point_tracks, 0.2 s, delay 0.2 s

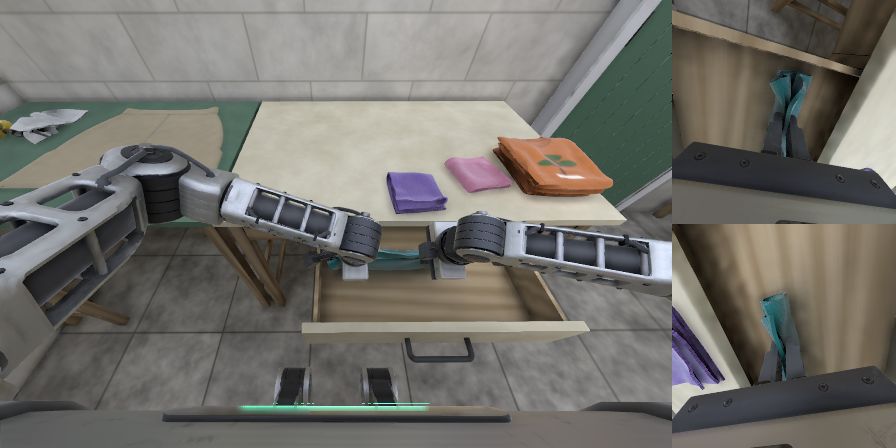R 216 81 540, 0 29 96, 0 96 -29, 7. L 36 83 540, 0 28 96, -1 -96 28, 7. Base. Head 0 52. Camera 1238, 0 -62 -79
0: (449.1, 247.7, 0.425)
1: (424.1, 251.1, 0.544)
2: (425.4, 262.3, 0.536)
10: (353.8, 248.6, 0.425)
11: (349.6, 251.7, 0.544)
12: (349.9, 263.0, 0.536)
base: (0.000, 0.000, 0.000)
head: (0.001, 0.907)

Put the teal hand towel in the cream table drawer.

0: (448.6, 261.8, 0.427)
1: (424.1, 265.7, 0.544)
2: (425.6, 276.4, 0.535)
10: (353.7, 262.8, 0.426)
11: (349.7, 266.6, 0.543)
12: (350.0, 277.2, 0.534)
